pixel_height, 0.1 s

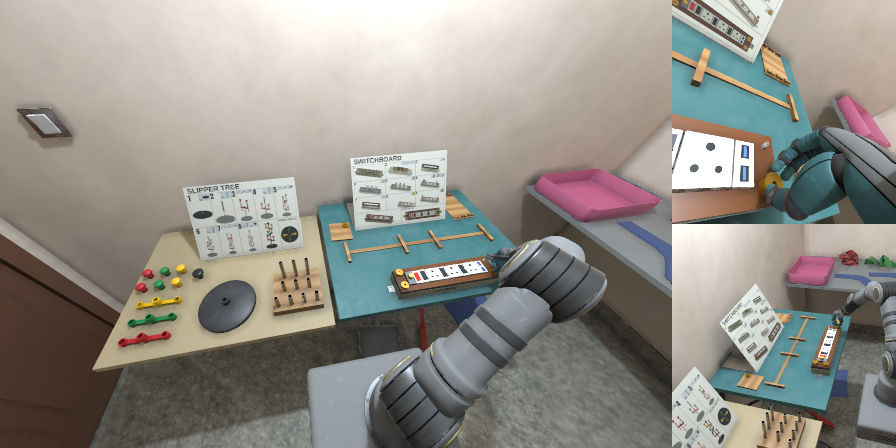R 532 624 437, 0 100 -1, 51 1 86, 15, tips 13 29 103, 20 56 105, 5 57 105. Base. Head -10 44. Camera 695, 0 69 72, 100 0 0

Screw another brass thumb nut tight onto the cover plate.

R494267070502434500515t499487502i500503500m500503500 B500500500
